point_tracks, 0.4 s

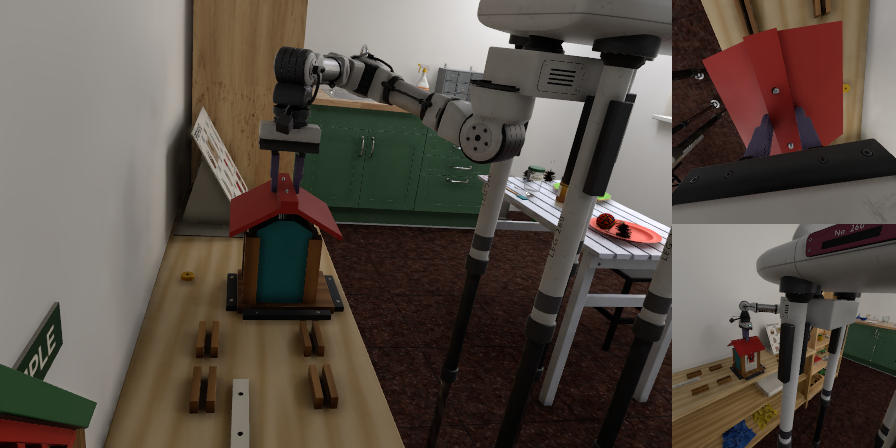R -99 -73 992, -12 94 33, -98 -5 -20, 31. Base. Camera 528, 11 -93 -35
0: (289.6, 123.5, 0.952)
1: (297.4, 186.0, 0.997)
2: (271.0, 184.4, 0.986)
base: (0.000, 0.000, 0.000)

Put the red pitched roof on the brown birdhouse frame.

0: (289.1, 129.9, 0.957)
1: (289.0, 191.3, 0.999)
2: (278.7, 190.7, 0.995)
